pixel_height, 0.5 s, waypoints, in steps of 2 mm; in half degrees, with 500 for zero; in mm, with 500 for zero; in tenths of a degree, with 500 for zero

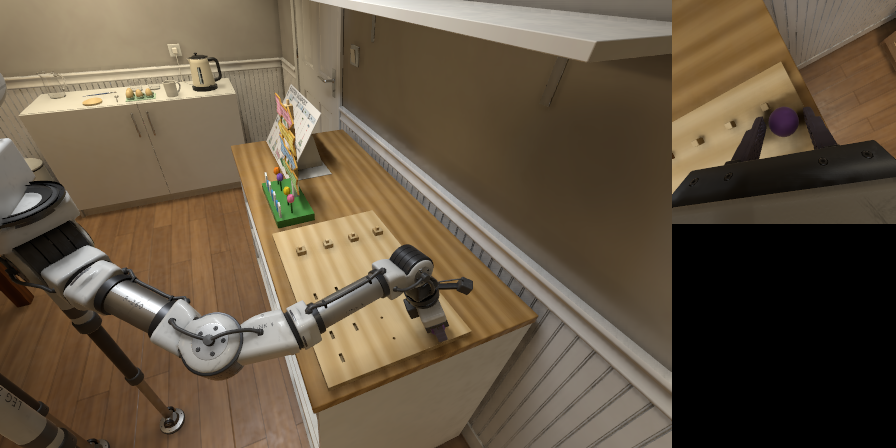R 236 638 434, 42 91 5, 11 0 -99, 53. Base. Camera 1498, 0 62 78, 100 -1 0

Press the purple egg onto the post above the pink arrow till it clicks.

R436325427500501500460 B500500500
